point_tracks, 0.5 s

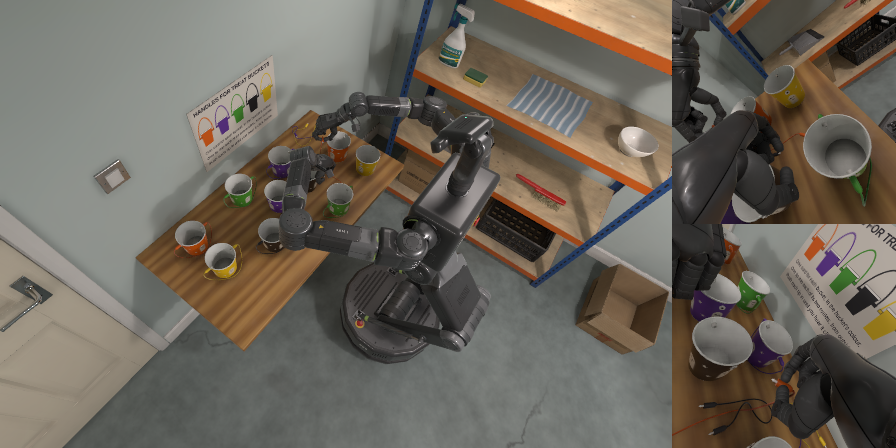R -59 -348 1584, -24 52 82, -96 -2 -27, 0, tips 18 36 106, 19 54 108, 7 45 63, -10 42 56, -22 42 51. L -41 -178 1489, -2 55 84, -60 66 -45, 11, tips 17 -29 106, 17 -66 108, 6 -43 74, -10 -40 66, -21 -40 59. Base. Camera 2143, 7 -52 -85
0: (327.2, 118.1, 1.485)
1: (323.1, 139.7, 1.587)
2: (318.4, 139.3, 1.581)
3: (0.018, 0.036, 0.106)
4: (0.019, 0.054, 0.108)
5: (0.007, 0.045, 0.063)
6: (-0.010, 0.042, 0.056)
7: (-0.022, 0.042, 0.051)
10: (324.4, 156.3, 1.389)
11: (322.0, 180.0, 1.482)
12: (326.8, 175.1, 1.496)
13: (0.017, -0.029, 0.106)
14: (0.017, -0.066, 0.108)
15: (0.006, -0.043, 0.074)
16: (-0.010, -0.040, 0.066)
17: (-0.021, -0.040, 0.059)
base: (0.000, 0.000, 0.000)

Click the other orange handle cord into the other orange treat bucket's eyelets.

0: (327.3, 111.5, 1.456)
1: (321.3, 133.0, 1.558)
2: (316.5, 131.7, 1.554)
3: (0.020, 0.049, 0.098)
4: (0.022, 0.040, 0.099)
6: (-0.010, 0.043, 0.056)
7: (-0.021, 0.041, 0.052)
10: (324.4, 156.4, 1.389)
11: (322.0, 180.0, 1.482)
12: (326.8, 175.2, 1.496)
13: (0.017, -0.028, 0.106)
15: (0.006, -0.044, 0.074)
17: (-0.021, -0.040, 0.060)
